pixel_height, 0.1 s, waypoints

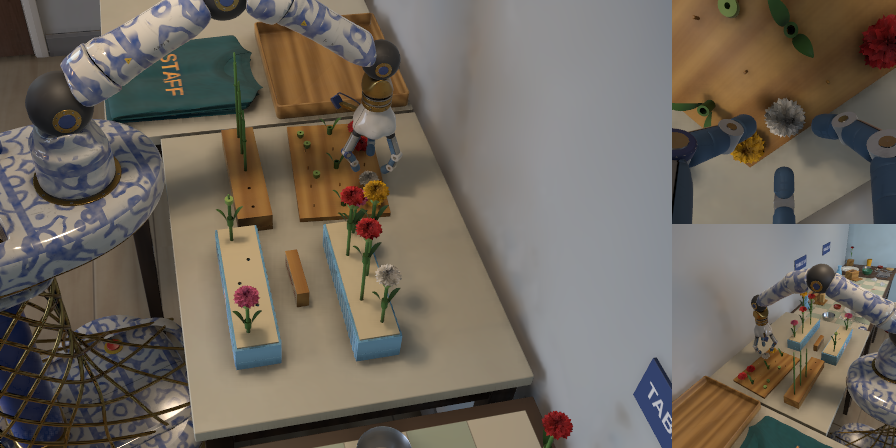R 122 1147 1298, 0 100 -1, 89 1 46, 51, tips 0 -33 146, 29 17 147, -29 17 147. Base. Camera 1225, 3 72 70, 100 -4 0

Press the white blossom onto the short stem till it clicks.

R369160078500500500499t500500500i500500500m500500500 B500500501
